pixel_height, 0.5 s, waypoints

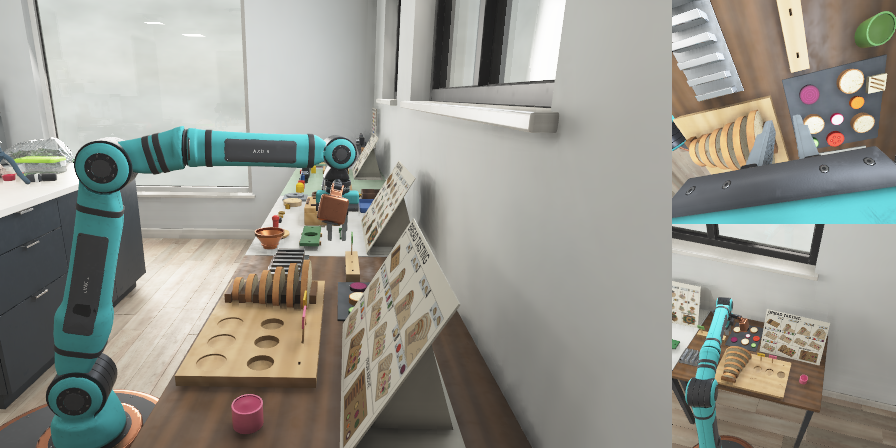R 6 363 1158, 0 100 -1, 100 0 -1, 26. Base. Camera 520, 0 27 96, 100 -1 0

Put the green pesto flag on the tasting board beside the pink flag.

R351217147501499500500 B500500500
